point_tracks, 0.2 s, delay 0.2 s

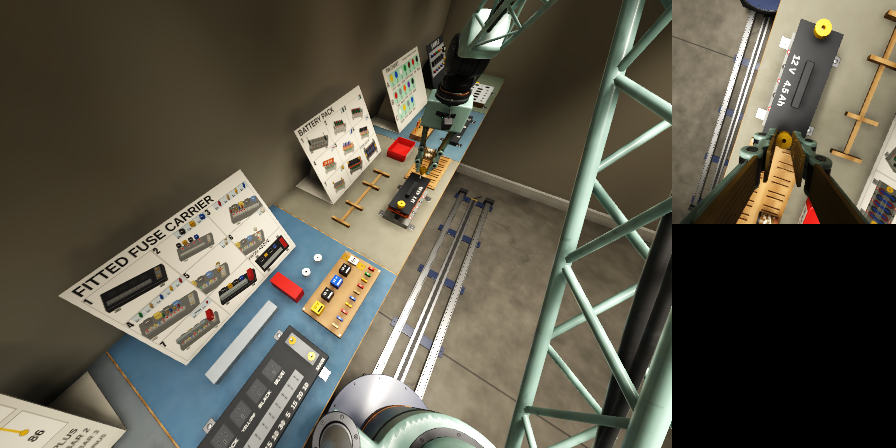R 326 -212 823, 0 60 80, -92 -31 23, 23. Base. Camera 1513, 0 -60 -80
0: (435.3, 135.3, 0.727)
1: (429.6, 166.6, 0.817)
2: (417.7, 163.7, 0.828)
base: (0.000, 0.000, 0.000)

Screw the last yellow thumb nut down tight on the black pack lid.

0: (434.4, 137.5, 0.733)
1: (427.6, 168.1, 0.825)
2: (418.3, 165.8, 0.833)
